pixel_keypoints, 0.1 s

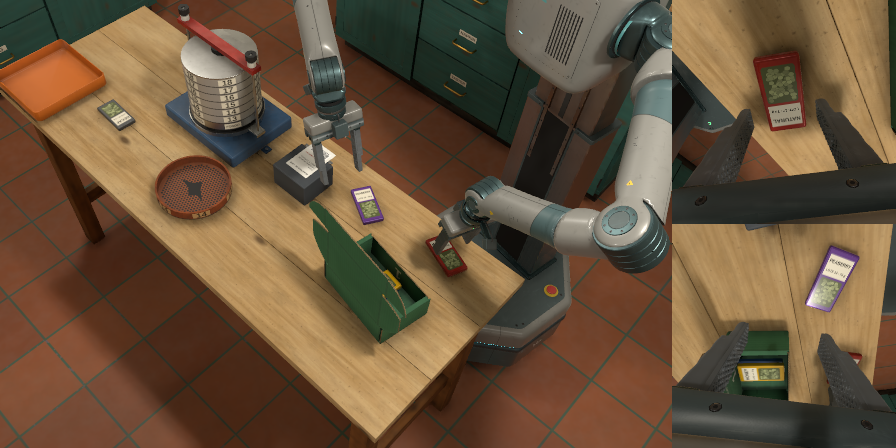R 13 -125 1615, 13 75 65, 89 -37 25, 80. L 284 47 1648, -12 40 91, -91 32 -26, 72. Base. Camera 1420, 2 -59 -80

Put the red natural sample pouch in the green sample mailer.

R498358500486432500523410500 L628501506596540505630520506 B500500500
